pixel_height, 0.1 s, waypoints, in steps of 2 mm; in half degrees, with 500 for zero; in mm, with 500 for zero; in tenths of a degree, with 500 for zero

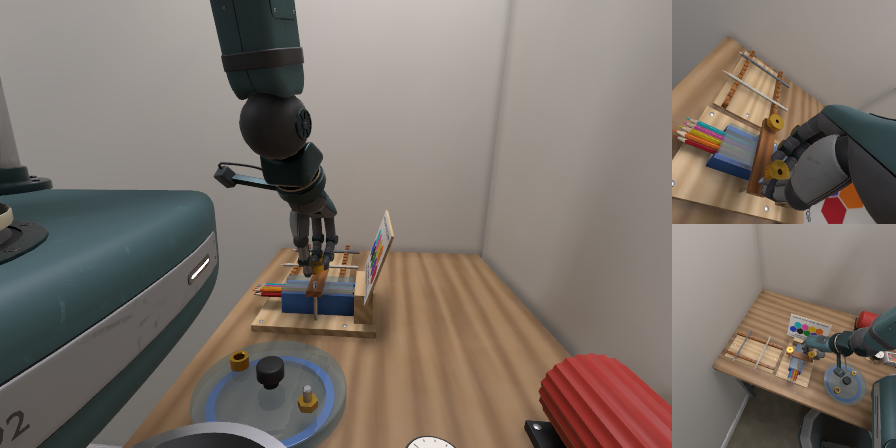R -35 193 495, 0 100 0, 41 0 91, 20, tips 15 28 124, 21 62 125, 4 62 125. Base. Camera 1184, 0 25 97, 100 0 0

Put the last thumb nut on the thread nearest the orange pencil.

R313264494500501500485t501511497i499492497m500497499 B500500500
